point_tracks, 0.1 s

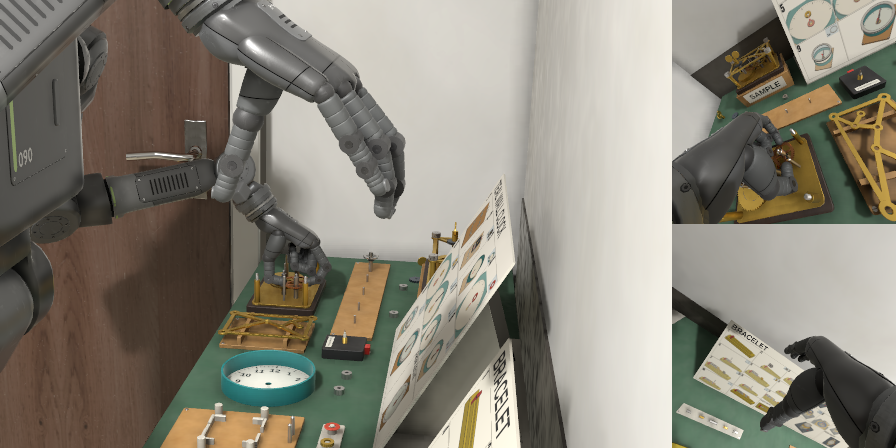R -23 -24 738, -2 96 29, 99 6 -12, 96, tips 15 -12 123, 21 106 124, 4 106 125, -13 107 122, -28 104 102. L -66 107 1709, 0 99 13, -100 0 -3, 17, tips 16 -24 106, 17 -69 107, 6 -45 65, -10 -42 58, -21 -41 52. Base. Camera 621, 2 -96 -28
0: (305.6, 19.6, 0.704)
1: (224.3, 184.9, 0.745)
2: (383.9, 193.7, 0.731)
3: (0.015, -0.012, 0.123)
4: (0.021, 0.106, 0.124)
5: (0.004, 0.106, 0.125)
6: (-0.013, 0.107, 0.122)
7: (-0.028, 0.104, 0.102)
10: (294.8, 215.8, 1.694)
11: (283.7, 287.6, 1.708)
12: (306.3, 287.5, 1.710)
13: (0.016, -0.024, 0.106)
14: (0.017, -0.069, 0.107)
15: (0.006, -0.045, 0.065)
16: (-0.010, -0.042, 0.058)
17: (-0.021, -0.041, 0.052)
base: (0.000, 0.000, 0.000)

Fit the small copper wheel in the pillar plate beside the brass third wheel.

0: (305.7, 19.6, 0.704)
1: (224.2, 184.9, 0.745)
2: (383.8, 193.8, 0.731)
10: (295.1, 215.7, 1.693)
11: (284.0, 287.4, 1.708)
12: (306.6, 287.3, 1.709)
13: (0.016, -0.023, 0.106)
14: (0.017, -0.070, 0.107)
15: (0.006, -0.044, 0.065)
16: (-0.010, -0.041, 0.058)
